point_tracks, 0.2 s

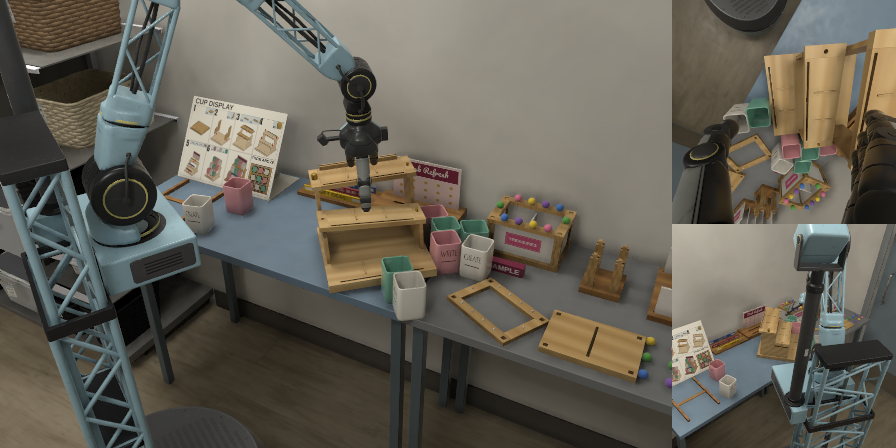R 71 -100 1528, 9 80 59, -1 -59 81, 152, tips 0 -75 180, 30 109 169, 0 109 169, -30 109 169. Base. Camera 1020, -3 -85 -52
0: (359.9, 140.6, 1.457)
1: (364.9, 202.5, 1.458)
2: (361.8, 165.2, 1.597)
3: (0.000, -0.075, 0.180)
4: (0.030, 0.109, 0.169)
5: (0.000, 0.109, 0.169)
6: (-0.030, 0.109, 0.169)
base: (0.000, 0.000, 0.000)

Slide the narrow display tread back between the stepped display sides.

0: (353.6, 153.2, 1.463)
1: (362.0, 214.4, 1.469)
2: (352.0, 175.4, 1.604)
3: (0.000, -0.074, 0.180)
